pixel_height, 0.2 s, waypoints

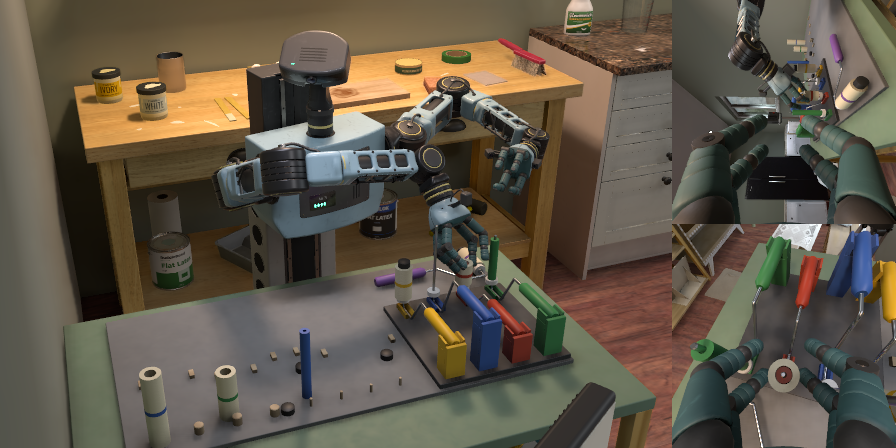R 259 838 1435, 38 74 -55, -83 0 -56, 42, tips 18 -29 131, 19 29 131, -19 22 131, -19 -23 131. L 380 773 1703, -48 1 -88, -1 100 1, 34, tips 18 26 131, 19 -25 130, -19 -25 131, -19 25 131. Base. Camera 950, -1 46 89, 100 1 0

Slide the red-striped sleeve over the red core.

R467265101500500500499t500500500i500500500m500483494r500518494 L505176177500500500501t500500500i500500500m500500500r500500500 B500500500
